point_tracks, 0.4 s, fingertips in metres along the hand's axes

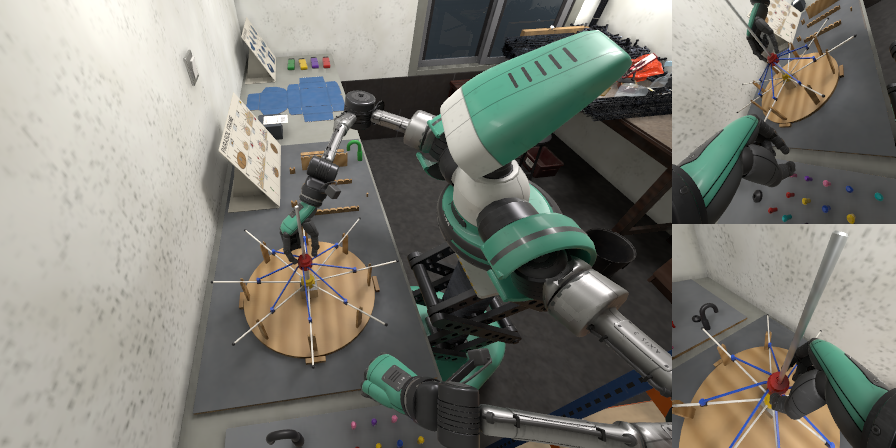R -82 81 805, 20 89 41, -90 33 -27, 22, tips 15 21 124, 15 73 125, 7 43 74, -10 40 66, -21 39 60. L 98 312 600, 2 69 73, 67 53 -52, 4, tips 15 -33 125, 15 -61 126, 7 -44 74, -10 -40 66, -21 -39 60. Base. Camera 826, -2 -69 -73
0: (290.9, 212.4, 0.756)
1: (310.8, 251.8, 0.811)
2: (295.3, 257.8, 0.799)
3 thumb: (0.015, 0.021, 0.124)
4 index: (0.015, 0.073, 0.125)
5 middle: (0.007, 0.043, 0.074)
6 ring: (-0.010, 0.040, 0.066)
7 little: (-0.021, 0.039, 0.060)
10: (394.1, 364.0, 0.513)
11: (391.5, 391.9, 0.594)
12: (381.8, 381.7, 0.607)
13 thumb: (0.015, -0.033, 0.125)
14 index: (0.015, -0.061, 0.126)
15 middle: (0.007, -0.044, 0.074)
16 ring: (-0.010, -0.040, 0.066)
17 little: (-0.021, -0.039, 0.060)
base: (0.000, 0.000, 0.000)

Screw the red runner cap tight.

0: (278.0, 220.4, 0.739)
1: (305.6, 249.4, 0.816)
2: (297.7, 261.6, 0.790)
3 thumb: (0.015, 0.020, 0.124)
7 little: (-0.021, 0.039, 0.059)
10: (394.0, 364.0, 0.513)
11: (391.4, 391.9, 0.594)
12: (381.7, 381.7, 0.607)
15 middle: (0.007, -0.044, 0.073)
17 little: (-0.021, -0.039, 0.059)
